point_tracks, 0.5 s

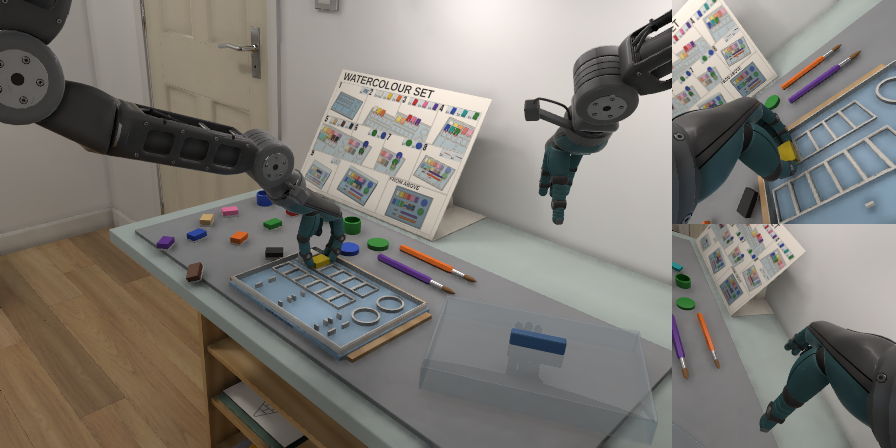R 329 -34 904, -3 92 40, 19 -39 90, 96, tips 15 -12 123, 21 106 124, 4 106 125, -13 107 122. L -29 57 1031, -4 91 40, -74 25 -63, 28, tips 15 -25 124, 23 -68 126, 6 -68 125, -10 -42 56. Base. Camera 507, 3 -91 -41
0: (565.9, 123.3, 0.856)
1: (557.4, 215.3, 0.852)
2: (546.5, 188.1, 0.957)
3: (0.015, -0.012, 0.123)
4: (0.021, 0.106, 0.124)
5: (0.004, 0.106, 0.125)
6: (-0.013, 0.107, 0.122)
10: (320.2, 191.0, 0.982)
11: (307.9, 259.8, 1.016)
12: (328.7, 251.9, 1.046)
13: (0.015, -0.025, 0.124)
14: (0.023, -0.068, 0.126)
15: (0.006, -0.068, 0.125)
16: (-0.010, -0.042, 0.056)
base: (0.000, 0.000, 0.000)

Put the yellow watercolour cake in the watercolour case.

10: (314.2, 180.1, 0.980)
11: (300.4, 250.1, 1.011)
12: (324.7, 241.2, 1.046)
13: (0.015, -0.021, 0.124)
14: (0.023, -0.072, 0.126)
15: (0.006, -0.072, 0.125)
16: (-0.010, -0.042, 0.057)
